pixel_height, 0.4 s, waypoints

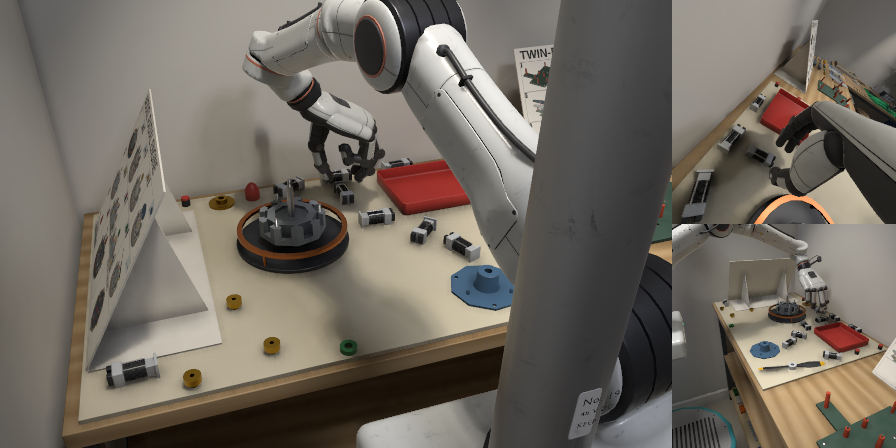R 4 540 1094, -3 99 10, 96 0 28, 40, tips 21 36 176, 33 97 178, 9 97 178, -14 57 94, -31 56 84. Base. Camera 628, -1 52 86, 100 2 0

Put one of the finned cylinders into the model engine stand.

R342174073500500500500t500500500i500500500m500500500r500500501l501500500
